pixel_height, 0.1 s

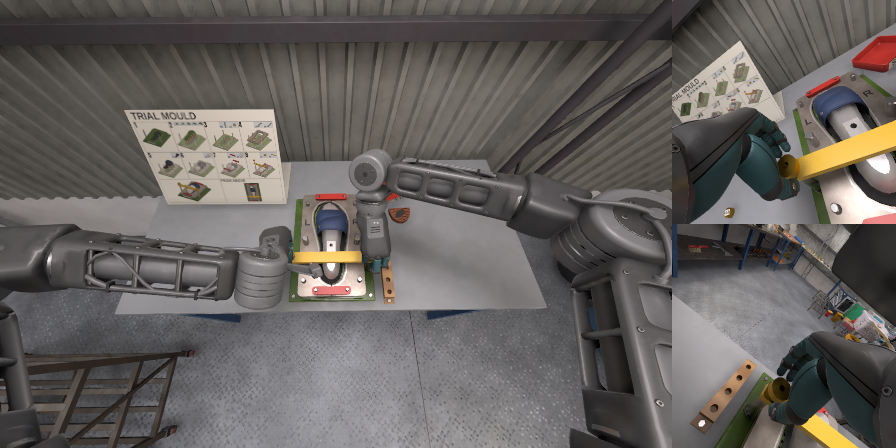R 95 536 188, 0 100 0, 11 0 -99, 39, tips 15 19 124, 24 73 125, 6 74 125, -10 40 66. L -120 535 186, 0 100 0, 22 0 -98, 39, tips 15 -20 124, 23 -74 125, 7 -73 125, -10 -40 66. Base. Head 0 63. Camera 670, 0 89 45, 100 0 0

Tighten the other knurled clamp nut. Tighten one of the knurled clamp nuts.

R373253134500456499494t500504500i500495500m500496500r500500500 L287253136500457501493t500496500i500504500m500505500r500500499 B500500500 E500500
